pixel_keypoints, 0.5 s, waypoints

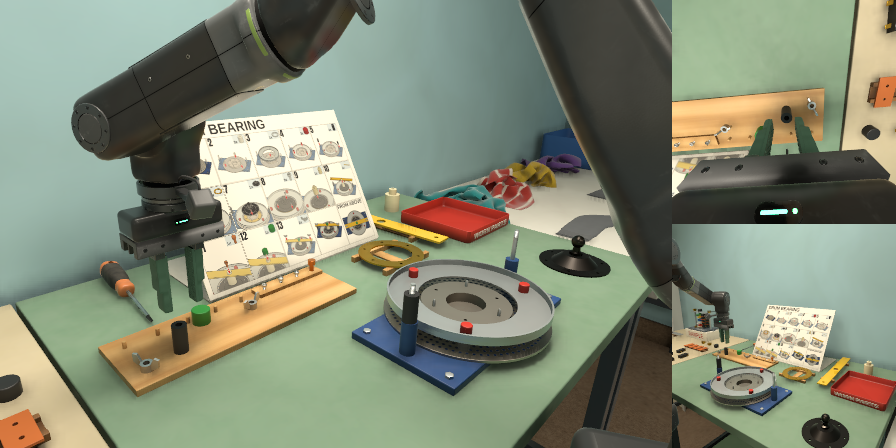R -197 91 602, -2 94 34, -71 23 -67, 30. Base. Camera 1239, 2 -94 -34

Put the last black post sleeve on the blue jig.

R331493512359615511322634512 B500500500
